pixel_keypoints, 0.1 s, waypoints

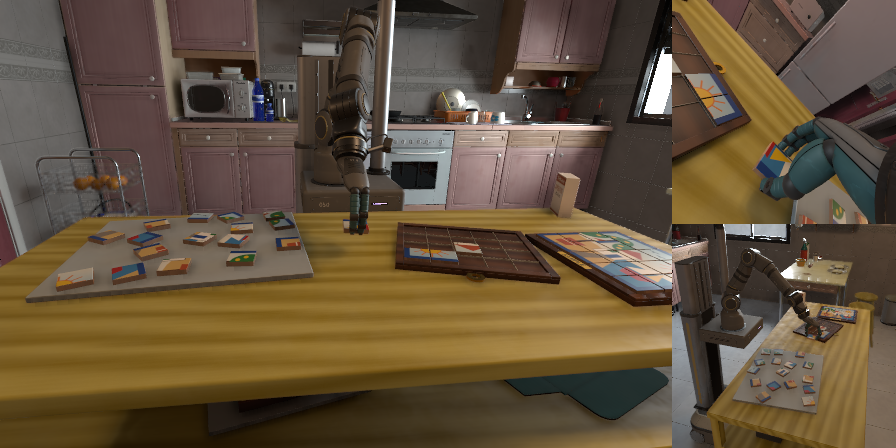R 37 -2 642, -3 93 36, 4 36 -93, 41, tips 13 11 104, 17 64 105, 3 65 105. Base. Camera 1095, 2 -94 -33

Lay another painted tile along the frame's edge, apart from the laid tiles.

R535395508526488498534501522t500505500i500496499m500497499 B500501500
